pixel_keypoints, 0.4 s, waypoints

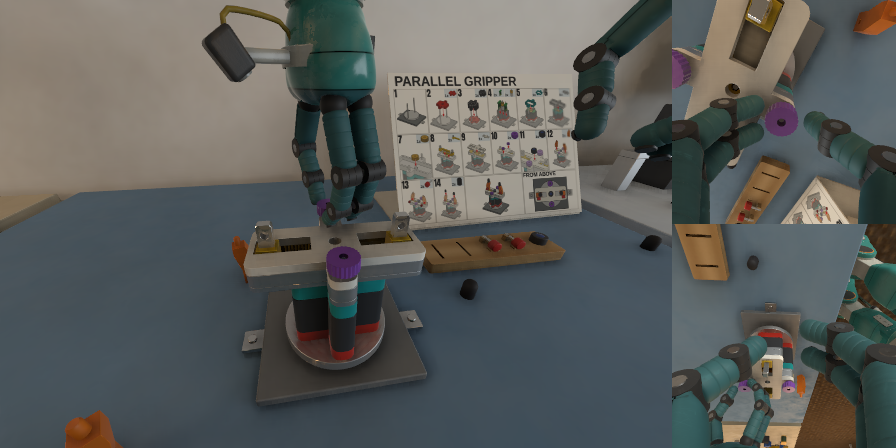R 209 -70 171, -31 84 44, 24 51 -82, 24, tips 0 -21 145, 12 20 147, -12 20 147. L -8 -25 241, 0 86 51, -53 -43 73, 29, tips 0 24 146, 12 -22 147, -12 -23 146. Base. Head -9 30. Camera 249, 0 -86 -51

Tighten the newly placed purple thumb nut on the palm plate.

R916078494752343508839362487t500500500i500500500m500499500 L488244500482457450501465555t500491500i500508500m500508500 B500500500 E501500
